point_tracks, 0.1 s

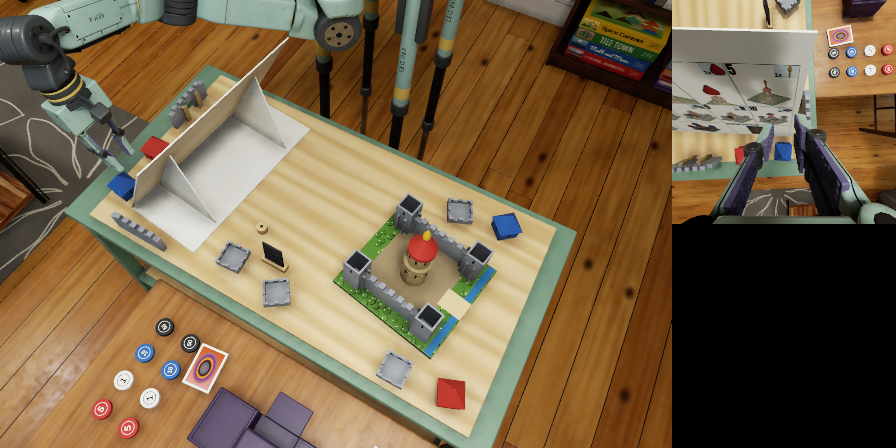R -406 -131 922, 21 56 80, -56 74 -37, 25. Base. Camera 985, 0 -48 -88
0: (77.0, 104.1, 0.826)
1: (126.0, 144.4, 0.931)
2: (108.5, 161.1, 0.914)
base: (0.000, 0.000, 0.000)

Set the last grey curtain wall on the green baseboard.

0: (63.9, 124.8, 0.854)
1: (114.4, 162.9, 0.956)
2: (97.4, 179.6, 0.938)
